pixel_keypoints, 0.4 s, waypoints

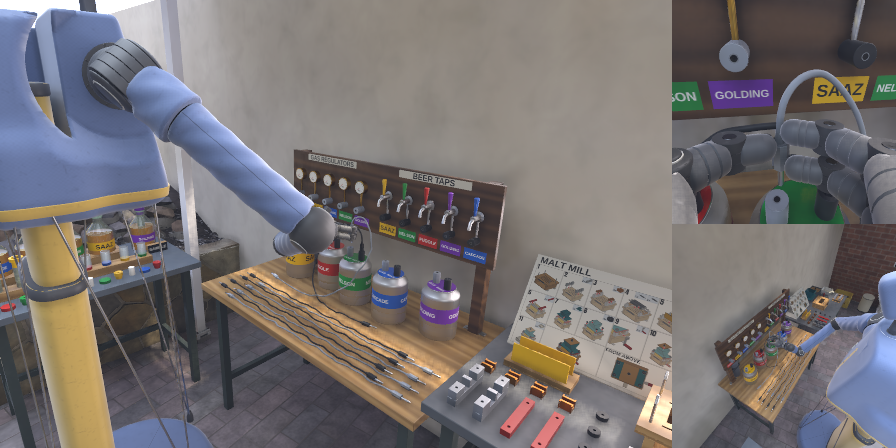R 64 23 1693, 78 5 62, 58 30 -75, 4, tips 0 -18 161, 15 6 161, -15 12 159. Base. Camera 845, 2 -95 -31

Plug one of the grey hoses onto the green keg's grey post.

R491505500514507497516508503t500525481i500481486m500480490 B500500500
